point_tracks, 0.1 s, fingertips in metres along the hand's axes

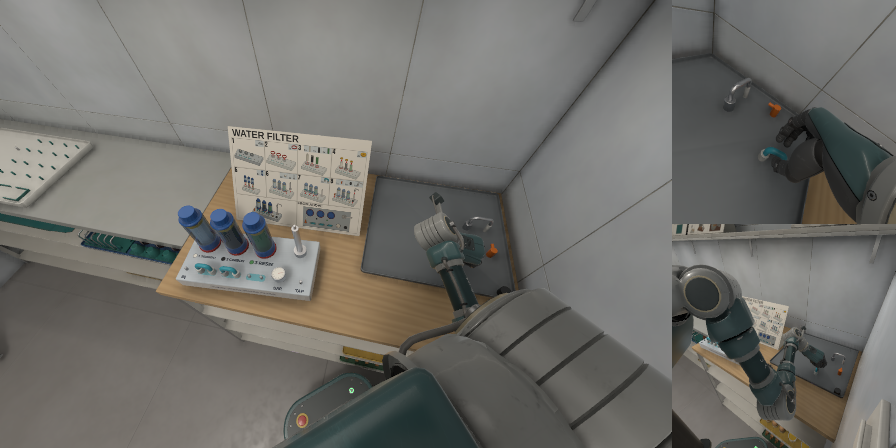R 353 84 757, 14 41 90, 99 -2 -15, 23, tips 15 27 124, 24 65 126, 6 66 125, -10 40 66, -21 39 60. Base. Head -27 56. Camera 739, 0 -56 -83
0: (471.9, 236.9, 0.649)
1: (450.3, 252.3, 0.760)
2: (466.2, 252.3, 0.754)
3 thumb: (0.015, 0.027, 0.124)
4 index: (0.024, 0.065, 0.126)
5 middle: (0.006, 0.066, 0.125)
6 ring: (-0.010, 0.040, 0.066)
7 little: (-0.021, 0.039, 0.060)
base: (0.000, 0.000, 0.000)
head: (-0.469, 0.973)

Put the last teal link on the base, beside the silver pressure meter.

0: (469.8, 239.6, 0.659)
1: (448.8, 254.4, 0.770)
2: (464.5, 254.4, 0.764)
5 middle: (0.006, 0.065, 0.125)
6 ring: (-0.010, 0.040, 0.065)
head: (-0.468, 0.972)
